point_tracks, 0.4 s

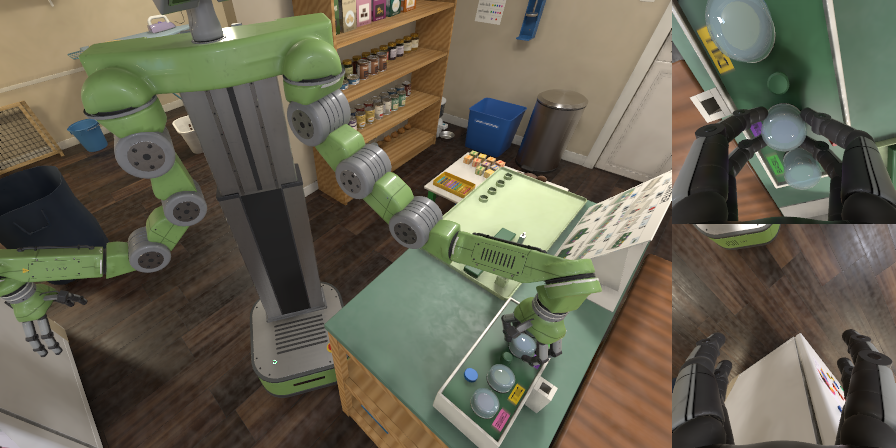R -744 277 876, 8 72 69, 13 68 -73, 126, tips 18 -74 147, 18 74 147, -18 74 147, -18 -74 147. L 436 279 745, 8 72 69, -38 -62 69, 35, tips 18 26 146, 18 -26 146, -18 -26 146, -18 26 146. Base. Camera 853, -8 -72 -69
0: (30.9, 299.6, 0.794)
1: (75.3, 301.3, 0.930)
2: (49.0, 349.9, 0.823)
3: (0.018, -0.074, 0.147)
4: (0.018, 0.074, 0.147)
5: (-0.018, 0.074, 0.147)
6: (-0.018, -0.074, 0.147)
10: (541.3, 316.2, 0.663)
11: (513.4, 332.9, 0.764)
12: (532.1, 353.8, 0.726)
13: (0.018, 0.026, 0.146)
14: (0.018, -0.026, 0.146)
15: (-0.018, -0.026, 0.146)
16: (-0.018, 0.026, 0.146)
base: (0.000, 0.000, 0.000)

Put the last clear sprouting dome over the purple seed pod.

0: (31.0, 299.5, 0.794)
1: (75.4, 301.2, 0.929)
2: (49.0, 349.8, 0.823)
10: (541.8, 316.0, 0.663)
11: (512.9, 331.8, 0.766)
12: (533.5, 354.8, 0.724)
13: (0.019, 0.029, 0.146)
14: (0.018, -0.029, 0.146)
15: (-0.018, -0.029, 0.146)
16: (-0.018, 0.029, 0.146)
